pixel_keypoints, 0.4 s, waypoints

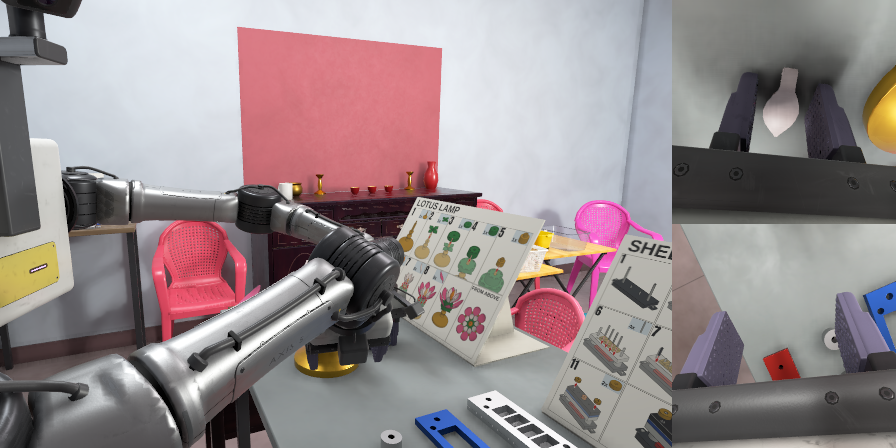R 11 165 565, -3 67 74, 99 -8 12, 74. L 89 236 875, 0 99 17, -92 7 -38, 40. Base. Camera 1178, 0 -98 -17

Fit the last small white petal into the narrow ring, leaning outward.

R513612500 L543587500538672509547670492 B500500500
